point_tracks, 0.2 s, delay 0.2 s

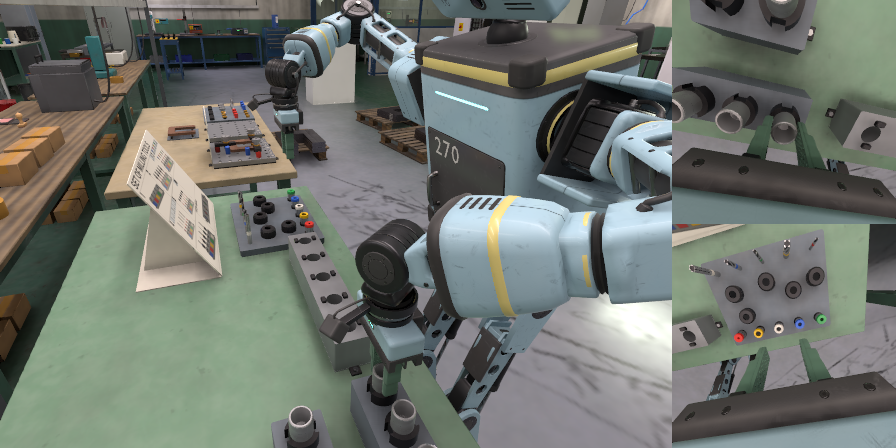R -136 -205 1108, 0 87 49, -31 -46 83, 43. L 69 219 566, 0 88 48, -31 -46 83, 31. Base. Camera 1413, 1 -88 -48
0: (284.4, 107.5, 1.049)
1: (289.5, 154.1, 1.082)
2: (284.8, 147.2, 1.134)
10: (387.9, 310.7, 0.508)
11: (375.7, 361.0, 0.588)
12: (390.3, 388.7, 0.545)
base: (0.000, 0.000, 0.000)

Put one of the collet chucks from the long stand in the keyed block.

0: (284.6, 107.4, 1.049)
1: (289.6, 154.0, 1.081)
2: (284.9, 147.1, 1.134)
10: (388.7, 267.9, 0.484)
11: (379.9, 334.2, 0.550)
12: (385.9, 344.3, 0.534)
